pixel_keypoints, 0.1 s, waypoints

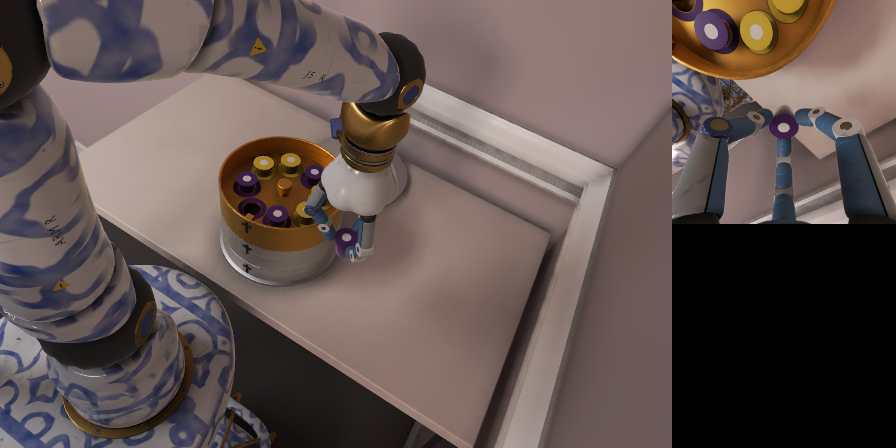R 15 16 626, -13 62 77, 97 25 -4, 29, tips 0 -22 147, 19 11 146, -20 11 147. Base. Camera 664, 14 -63 -77

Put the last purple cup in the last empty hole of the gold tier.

R461342507443444503466450508t500505498i494496497m507496497 B500500500
